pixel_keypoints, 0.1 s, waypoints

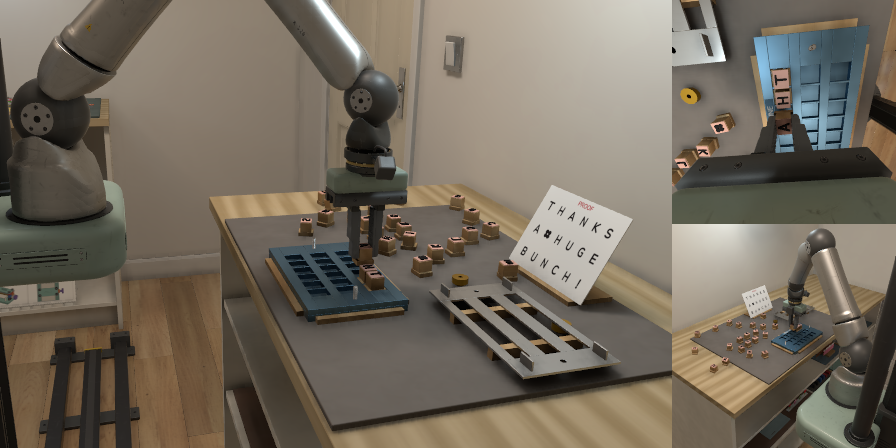R 41 37 1009, -4 95 30, -95 6 -30, 19. Base. Camera 411, 3 -95 -31

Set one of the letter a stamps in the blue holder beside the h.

R529436505531550502519552508 B500500500
